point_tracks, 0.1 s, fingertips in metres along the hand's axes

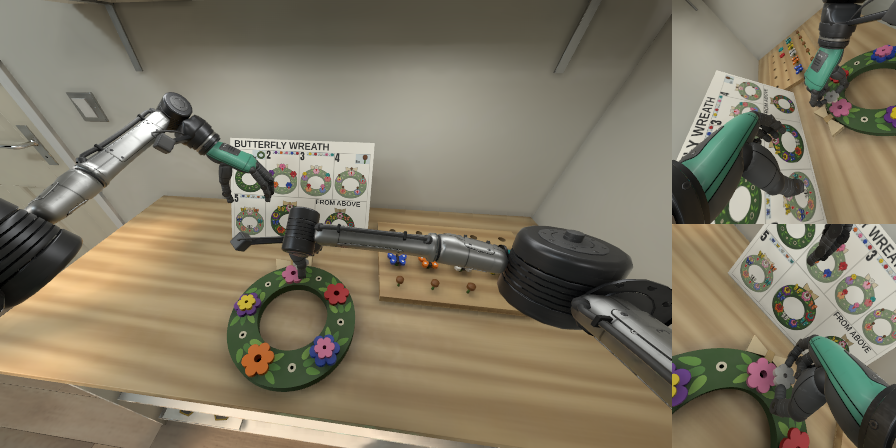R -83 101 551, 0 78 62, -13 -62 77, 17, tips 17 24 107, 17 68 108, 7 45 64, -10 43 57, -22 41 52. L -221 -68 568, 1 77 63, -100 6 -7, 78, tips 15 0 124, 21 -93 125, 4 -93 125, -12 -93 122, -27 -91 108. Base. Head 3 32. Camera 481, -1 -78 -63
0: (295.9, 226.4, 0.476)
1: (301.3, 269.9, 0.537)
2: (301.0, 258.4, 0.566)
3 thumb: (0.017, 0.024, 0.107)
4 index: (0.017, 0.068, 0.108)
5 middle: (0.007, 0.045, 0.064)
6 ring: (-0.010, 0.043, 0.057)
7 little: (-0.022, 0.041, 0.052)
10: (234.2, 149.7, 0.492)
11: (228.2, 197.2, 0.565)
12: (267.6, 195.1, 0.571)
13 thumb: (0.015, 0.000, 0.124)
14 index: (0.021, -0.093, 0.125)
15 middle: (0.004, -0.093, 0.125)
16 ring: (-0.012, -0.093, 0.122)
17 little: (-0.027, -0.091, 0.108)
base: (0.000, 0.000, 0.000)
head: (0.050, 0.550)

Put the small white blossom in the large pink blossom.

0: (286.9, 232.0, 0.480)
1: (293.2, 274.1, 0.542)
2: (293.4, 263.3, 0.568)
3 thumb: (0.017, 0.025, 0.106)
4 index: (0.018, 0.064, 0.107)
5 middle: (0.007, 0.045, 0.066)
6 ring: (-0.010, 0.042, 0.058)
7 little: (-0.021, 0.041, 0.053)
10: (234.2, 149.7, 0.492)
11: (228.1, 197.2, 0.564)
12: (267.6, 195.1, 0.571)
17 little: (-0.027, -0.095, 0.107)
